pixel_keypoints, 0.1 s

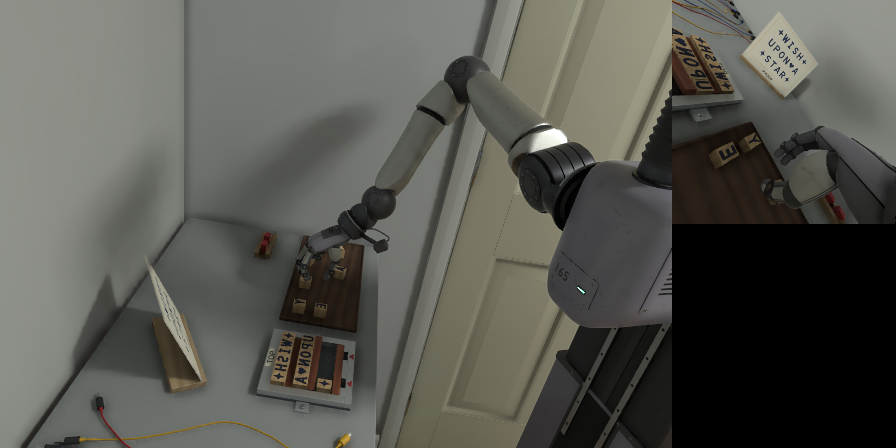R -41 106 1110, -20 87 46, -96 -9 -25, 29, tips 13 18 104, 20 60 106, 5 60 106, -8 34 55. Base. Camera 1495, 14 -87 -48

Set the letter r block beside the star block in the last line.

R490484542490557540468556540t500500500i500500500m500500500r500500500 B500500500
